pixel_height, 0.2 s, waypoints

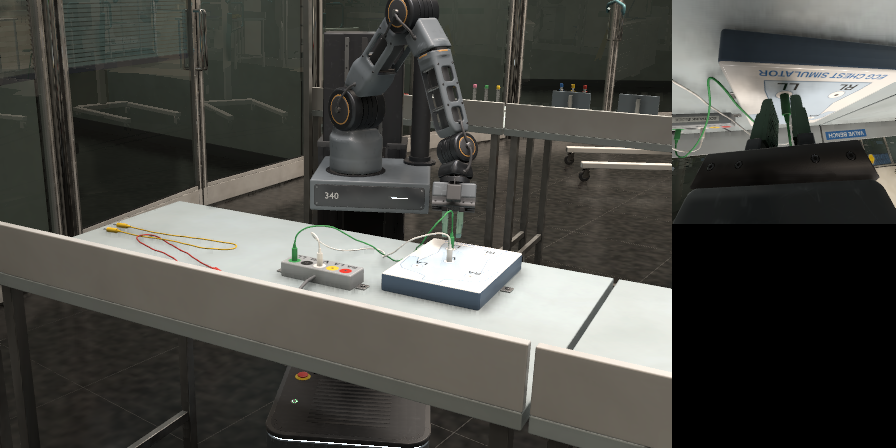R 261 522 1678, -9 86 -49, 98 0 -18, 19. Base. Camera 598, 0 29 96, 100 -1 0

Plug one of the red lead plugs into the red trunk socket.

R438206122513521497500 B500500500
